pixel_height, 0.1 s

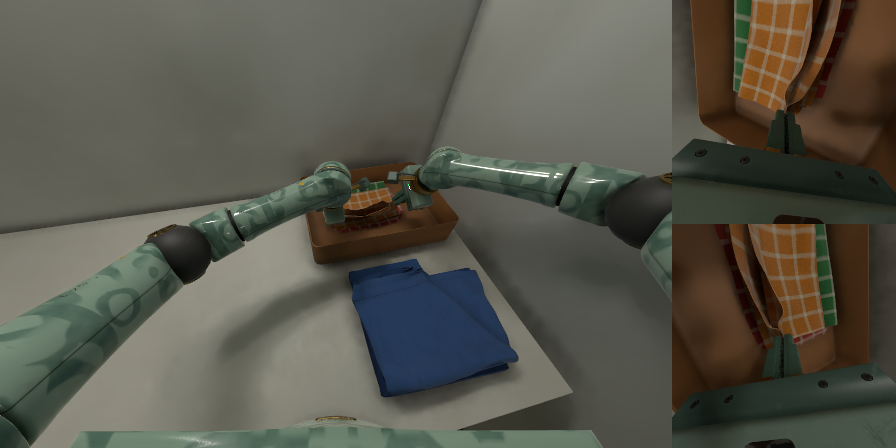R 185 465 503, -25 86 44, -19 -49 85, 2. L -13 471 460, -2 87 49, 18 49 -86, 2. Base. Head 0 49. Camera 553, 0 75 66, 100 0 0

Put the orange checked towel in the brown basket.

R397204075495500498502 L331216069495499500498
